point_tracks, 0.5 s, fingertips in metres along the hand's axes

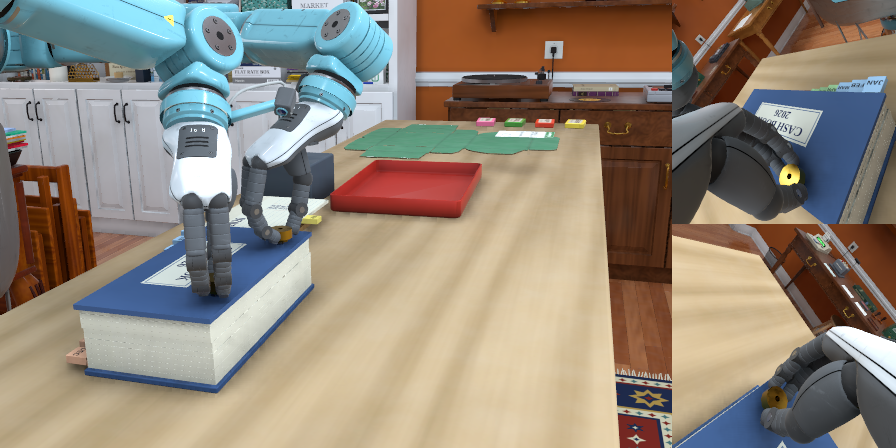R -110 47 649, 2 96 27, 6 27 -96, 17, tips 15 30 124, 24 63 125, 6 62 125. L -62 3 797, 2 96 27, 72 -20 66, 18, tips 16 -30 124, 24 -63 125, 6 -64 125. Base. Camera 309, -2 -96 -27
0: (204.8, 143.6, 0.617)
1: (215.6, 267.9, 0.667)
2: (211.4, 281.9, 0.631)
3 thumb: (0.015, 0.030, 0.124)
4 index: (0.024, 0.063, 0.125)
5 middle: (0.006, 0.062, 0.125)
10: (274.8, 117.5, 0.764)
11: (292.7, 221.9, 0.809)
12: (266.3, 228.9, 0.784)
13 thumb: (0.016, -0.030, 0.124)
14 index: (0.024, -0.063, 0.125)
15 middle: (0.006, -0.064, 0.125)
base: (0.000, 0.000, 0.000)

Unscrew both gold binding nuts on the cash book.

0: (204.9, 142.5, 0.616)
1: (208.0, 270.3, 0.658)
2: (219.8, 276.9, 0.640)
3 thumb: (0.017, 0.045, 0.119)
4 index: (0.023, 0.056, 0.123)
5 middle: (0.006, 0.057, 0.123)
10: (275.4, 116.2, 0.764)
11: (282.8, 221.6, 0.807)
12: (277.0, 227.0, 0.786)
13 thumb: (0.016, -0.044, 0.120)
14 index: (0.023, -0.057, 0.123)
15 middle: (0.006, -0.057, 0.122)
